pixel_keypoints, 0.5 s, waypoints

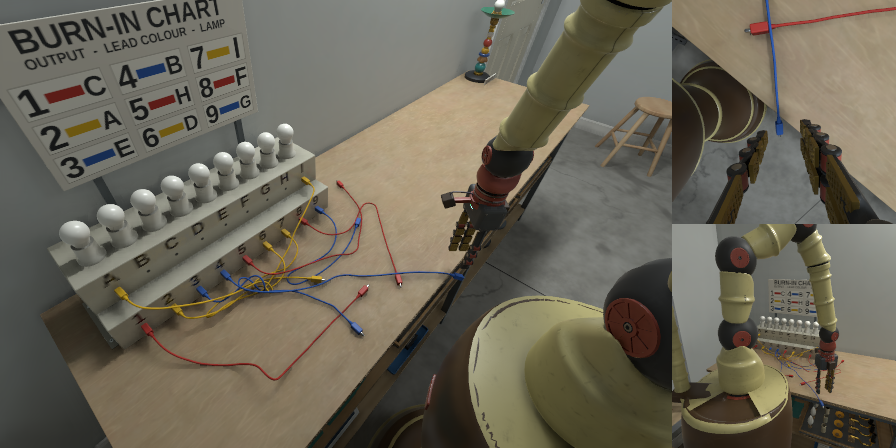R 307 70 816, -3 71 70, -2 -71 71, 44. Base. Camera 688, 2 -71 -70

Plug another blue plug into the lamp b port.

R624504514612563527607547500 B500500500
